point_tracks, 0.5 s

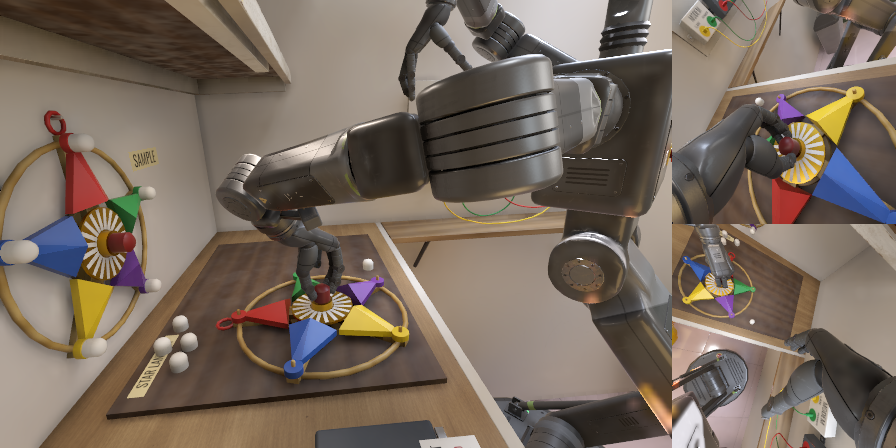R 212 -298 682, 44 87 21, -87 35 35, 96, tips 15 -12 123, 21 106 124, 4 106 125, -13 107 122, -28 104 102. L -27 113 569, 3 95 31, -70 25 -67, 21, tips 16 -28 124, 24 -65 125, 6 -64 125, -10 -42 56, -22 -41 51. Base. Camera 1211, -4 -95 -31
0: (414.7, 22.0, 0.656)
1: (464.8, 65.6, 0.662)
2: (410.3, 93.4, 0.703)
3: (0.015, -0.012, 0.123)
4: (0.021, 0.106, 0.124)
5: (0.004, 0.106, 0.125)
6: (-0.013, 0.107, 0.122)
7: (-0.028, 0.104, 0.102)
10: (316.0, 222.3, 0.531)
11: (310.7, 292.4, 0.555)
12: (328.2, 283.4, 0.583)
13: (0.016, -0.028, 0.124)
14: (0.024, -0.065, 0.125)
15: (0.006, -0.064, 0.125)
16: (-0.010, -0.042, 0.056)
17: (-0.022, -0.041, 0.051)
base: (0.000, 0.000, 0.000)

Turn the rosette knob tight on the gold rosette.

0: (414.6, 22.1, 0.657)
1: (464.7, 65.6, 0.662)
2: (410.2, 93.4, 0.703)
10: (315.5, 223.7, 0.532)
11: (312.1, 290.4, 0.566)
12: (327.2, 288.1, 0.571)
13: (0.017, -0.047, 0.118)
14: (0.022, -0.056, 0.122)
15: (0.006, -0.056, 0.121)
